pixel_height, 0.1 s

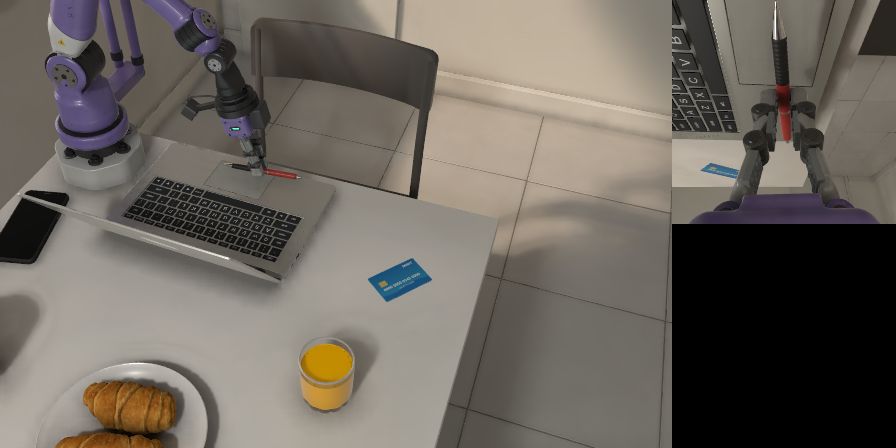R -125 812 957, 22 97 -6, 25 0 97, 9. Camera 866, 0 71 71, 100 -1 0

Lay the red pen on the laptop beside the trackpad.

R240162049500511500491
